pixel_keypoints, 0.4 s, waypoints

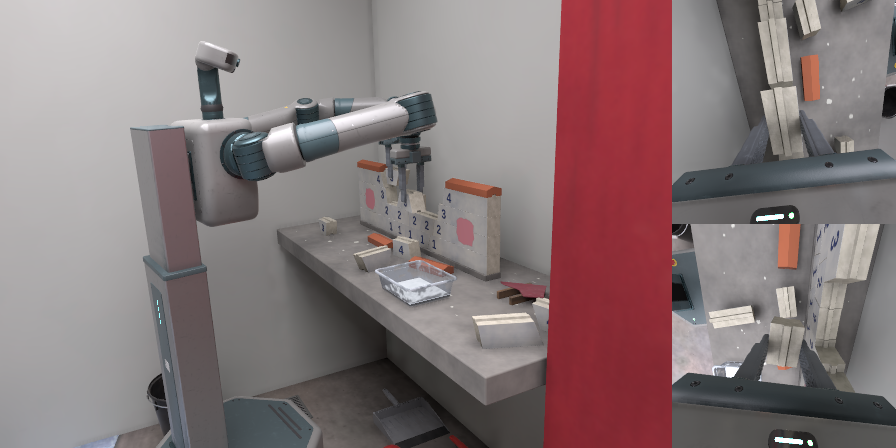R 257 -90 1752, 7 97 24, 95 -14 28, 49. L 239 -197 2028, 7 97 25, -91 16 -38, 49. Base. Camera 592, -6 -97 -25

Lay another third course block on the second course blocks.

R571404506565459506580455507 L559378499554425500566422498 B500500500
